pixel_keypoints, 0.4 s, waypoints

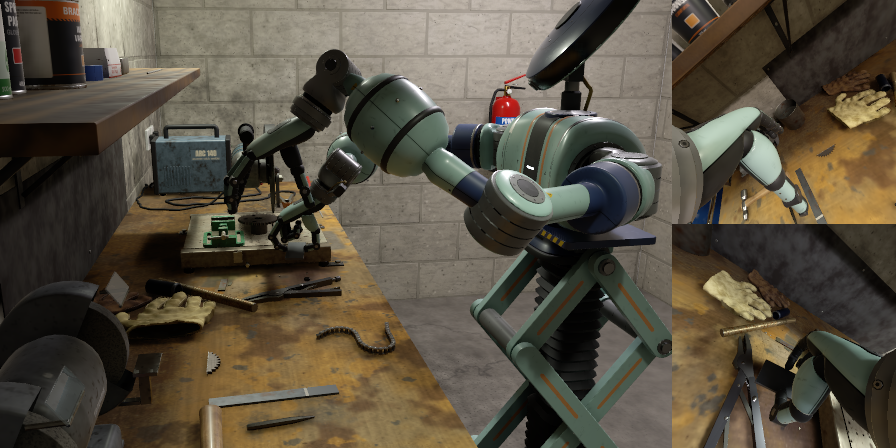R -91 64 1445, -1 97 26, -100 -2 6, 22, tips 17 21 107, 18 71 108, 6 45 63, -10 43 57. L -100 -33 1004, 0 97 26, 99 -4 15, 96, tips 15 12 123, 21 -106 124, 4 -106 125, -13 -107 122. Camera 1380, 0 -97 -26

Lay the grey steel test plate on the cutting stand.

R464438594470510594459511589t501514495i502486494m500500500r500500500 L433351500472464500397469500
